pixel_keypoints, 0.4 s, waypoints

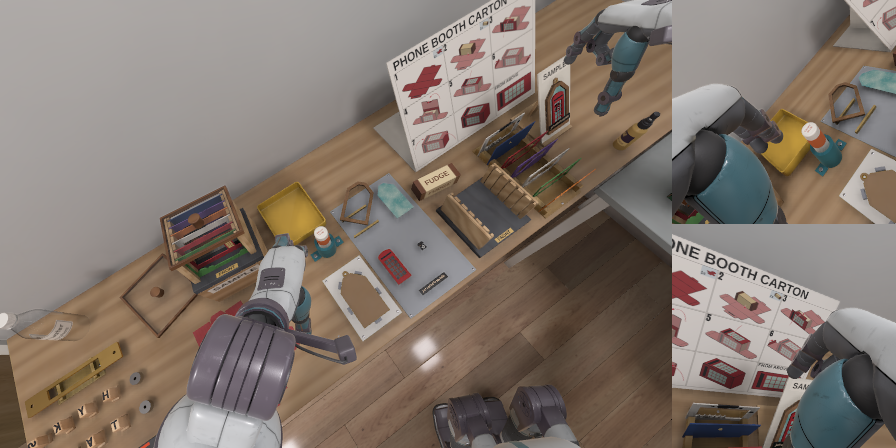R 464 -271 584, 9 38 92, -15 -91 39, 75, tips 22 -10 153, 22 117 155, 8 55 93. L -62 115 558, 10 38 92, 13 91 -39, 119, tips 21 14 152, 30 -130 154, 6 -130 154. Base. Camera 790, -10 -38 -92

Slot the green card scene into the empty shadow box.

R796241566755341567737299546t500518501i500484500m500500500 L447570499468656500461540500 B500500500
